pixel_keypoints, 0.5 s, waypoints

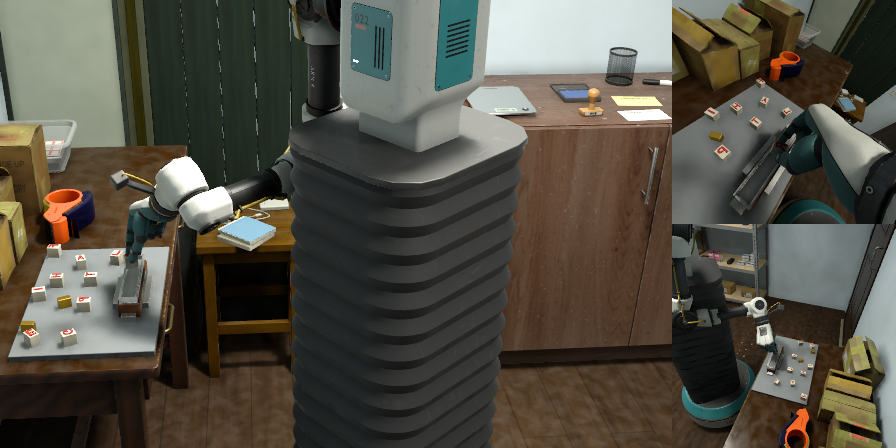R -386 54 1763, -34 89 30, -37 -42 83, 4, tips 15 33 124, 16 60 125, 7 45 63, -10 43 56, -22 42 51. Base. Camera 1712, 1 -89 -46

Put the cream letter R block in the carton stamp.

R316455510297539516298532514t501505499i500495499m500500501r500499500l500500500 B500500500
